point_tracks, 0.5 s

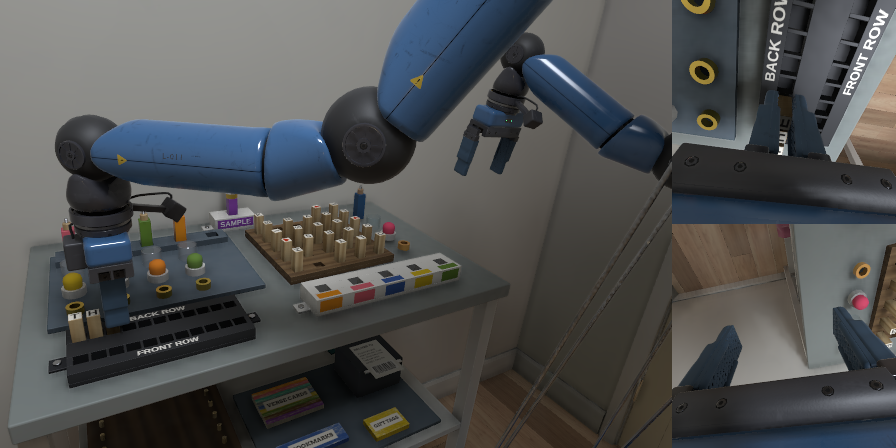R 296 -117 932, -19 86 48, -86 8 -50, 94. L -295 118 609, -7 92 38, 49 36 -79, 14. Base. Camera 1255, 6 -92 -38
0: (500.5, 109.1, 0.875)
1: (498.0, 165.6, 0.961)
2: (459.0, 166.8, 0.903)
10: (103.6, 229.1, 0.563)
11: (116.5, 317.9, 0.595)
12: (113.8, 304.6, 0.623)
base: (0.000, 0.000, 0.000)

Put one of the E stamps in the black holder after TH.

10: (103.8, 231.5, 0.565)
11: (117.1, 322.6, 0.592)
12: (113.5, 304.2, 0.629)
